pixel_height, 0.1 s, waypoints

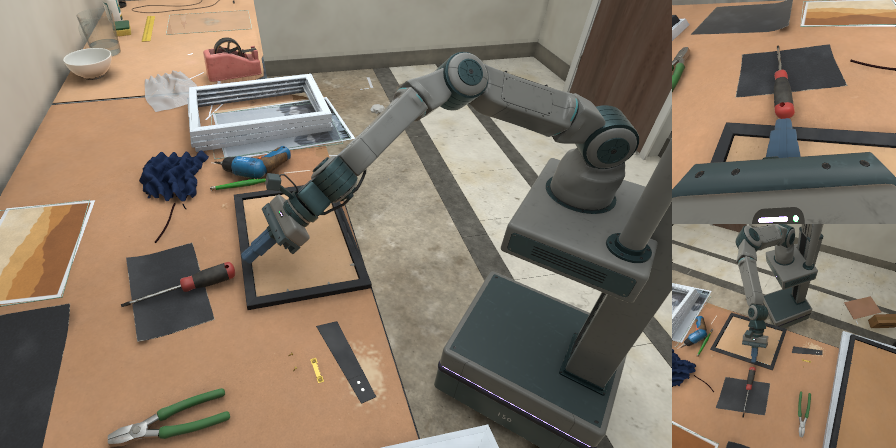R -168 660 663, -74 60 -31, -38 1 93, 0. Camera 703, 0 66 75, 100 0 0

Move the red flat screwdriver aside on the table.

R242243072500500500540
